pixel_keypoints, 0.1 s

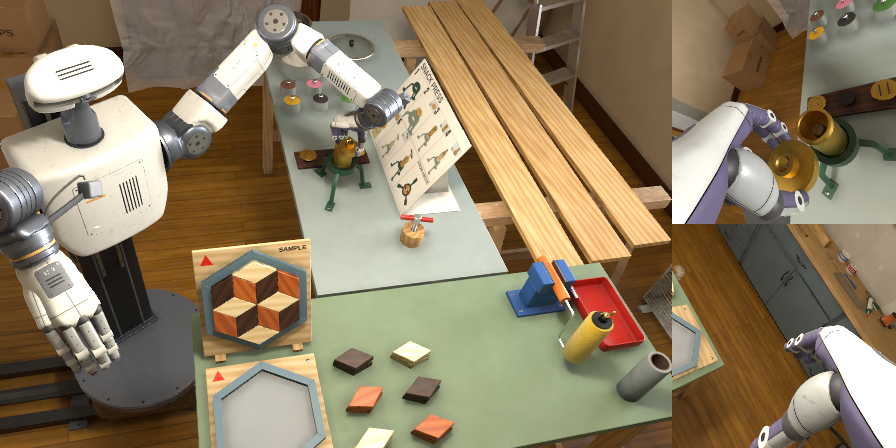R -358 153 827, -9 66 75, 68 59 -44, 96, tips 15 -12 123, 21 106 124, 4 106 125, -13 107 122, -28 104 102. L 34 -214 1539, -10 66 74, 66 60 -45, 52, tips 15 -11 124, 24 -78 125, 6 -77 125, -10 -43 55, -22 -42 51. Base. Camera 2032, 9 -66 -75

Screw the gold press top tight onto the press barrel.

R234583500 L516308507519370511503355503t502471495i498516497m500514496r500500500l500500500 B500500500
